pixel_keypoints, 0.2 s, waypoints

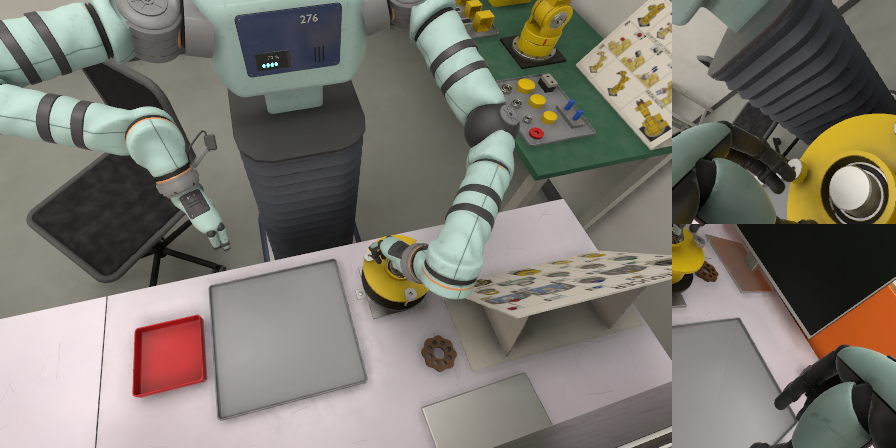R -211 24 664, -1 51 86, 55 72 -42, 20, tips 13 17 104, 13 62 106, 6 37 62. L 108 81 719, -1 50 87, 67 64 -36, 33, tips 13 -16 104, 17 -62 105, 3 -62 105. Base. Camera 832, 1 -50 -86

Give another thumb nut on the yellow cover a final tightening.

R363463500378505502389533498t500500500i500500500m500500500 L571527490572583491548556490t500500500i500500500m500500500 B500500500
